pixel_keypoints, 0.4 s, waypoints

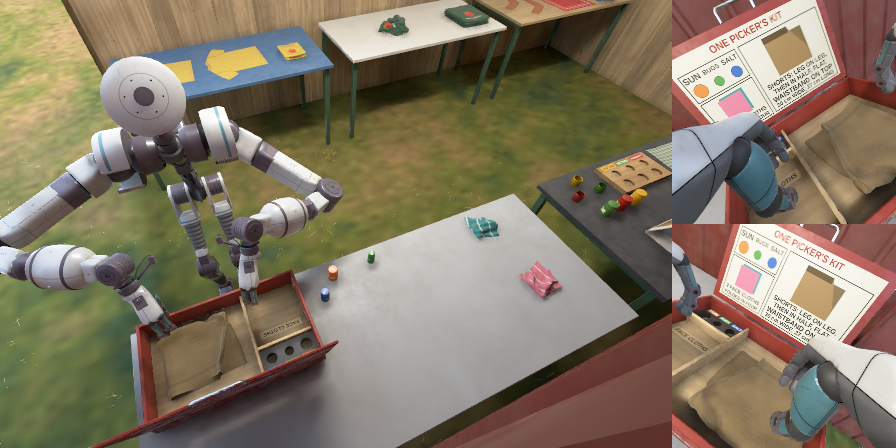R -585 336 1214, 12 58 81, 52 65 -55, 42, tips 21 26 153, 30 89 154, 6 89 155. L -320 252 1281, -12 66 75, -26 -75 61, 42, tips 21 -27 153, 30 -89 155, 6 -89 154. Base. Camera 1369, 0 -62 -78

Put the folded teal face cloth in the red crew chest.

R313622500330630502334655498t500500500i500500500m500500500 L410574500412592497413610503t500500500i500499500m500499500 B502540500
